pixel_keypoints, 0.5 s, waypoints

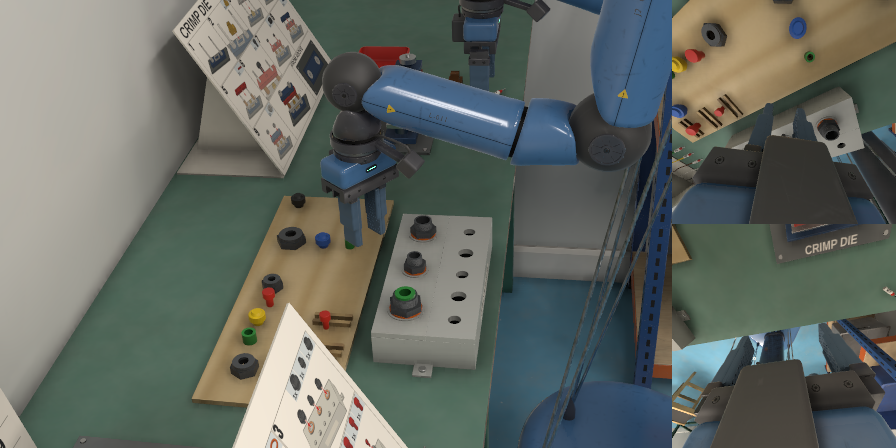R 235 -224 1609, 8 83 56, 21 -56 80, 94. L 40 7 1386, 9 83 55, 78 -40 48, 31. Base. Camera 857, -8 -83 -55

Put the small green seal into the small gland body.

R644185500 L503381555517474556503502549 B500500500
